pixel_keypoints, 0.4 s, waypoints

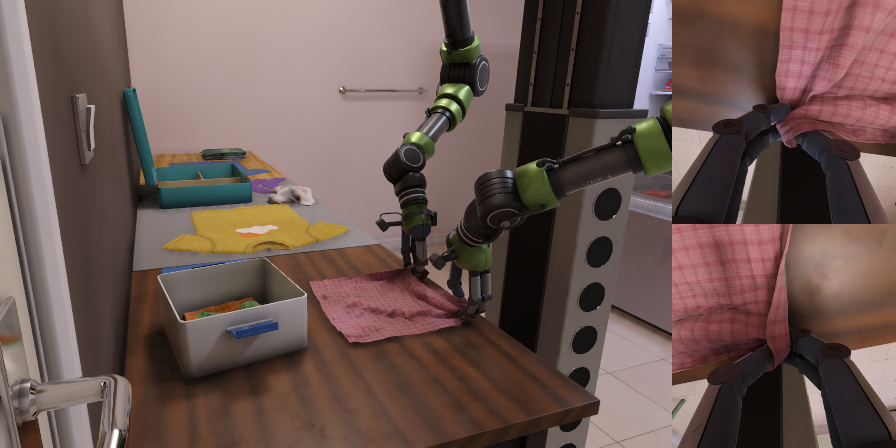R 175 103 1079, 5 95 30, -21 -29 94, 0, tips 0 -5 145, 12 0 146, -12 2 146. L 240 157 901, 5 95 30, -41 -25 87, 0, tips 0 4 144, 12 -2 146, -12 -4 148. Base. Camera 425, 1 -96 -28

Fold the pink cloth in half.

R579492502581572501577567501t500529482i500478486m500478487 L633536502626624502633630502t500473482i500521488m500526485 B500500500
